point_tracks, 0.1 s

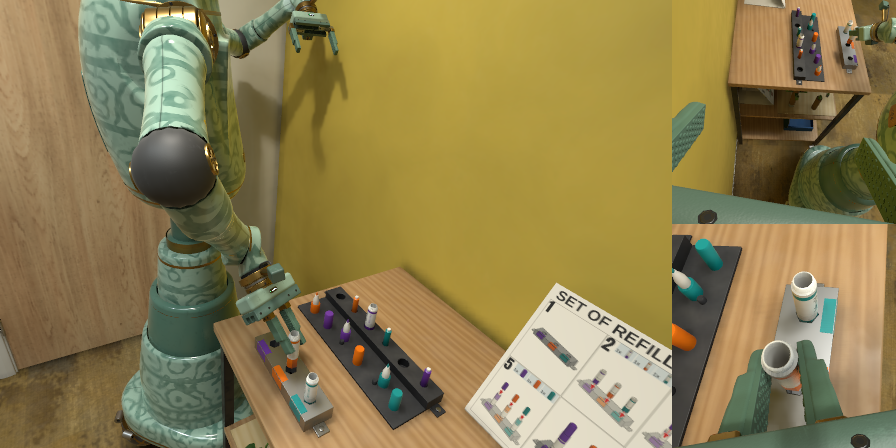R -80 223 711, 48 88 -2, -59 31 -74, 21. L -57 -526 1136, 25 92 -29, -91 12 -40, 110. Base. Camera 636, 12 -88 -46
0: (262.1, 285.7, 0.713)
1: (299.7, 336.2, 0.726)
2: (285.1, 347.9, 0.695)
10: (307.0, 17.2, 1.171)
11: (295.4, 46.2, 1.110)
12: (335.7, 49.1, 1.162)
base: (0.000, 0.000, 0.000)

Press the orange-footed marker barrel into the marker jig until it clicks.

0: (262.1, 286.0, 0.713)
1: (295.9, 339.5, 0.718)
2: (288.7, 345.2, 0.703)
10: (307.2, 17.3, 1.172)
11: (295.6, 46.3, 1.110)
12: (335.9, 49.2, 1.162)
